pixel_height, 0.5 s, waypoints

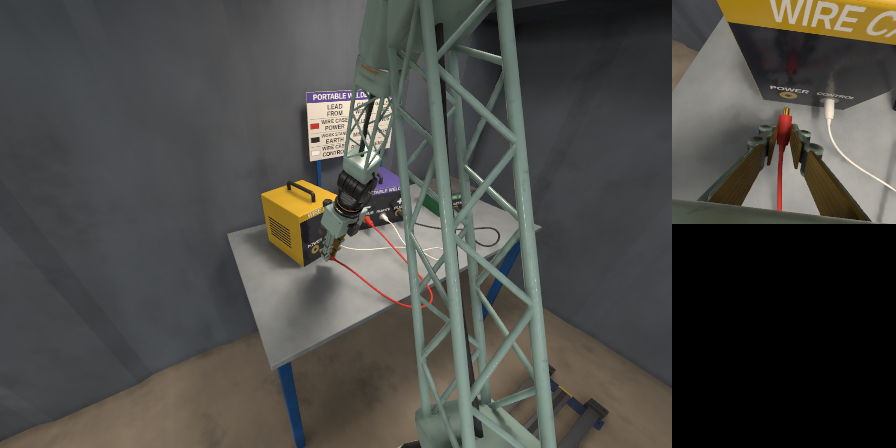R -24 589 720, -25 94 24, 72 1 70, 23. Base. Camera 678, 0 54 84, 100 0 0

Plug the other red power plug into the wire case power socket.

R326253076501500500477 B500500500
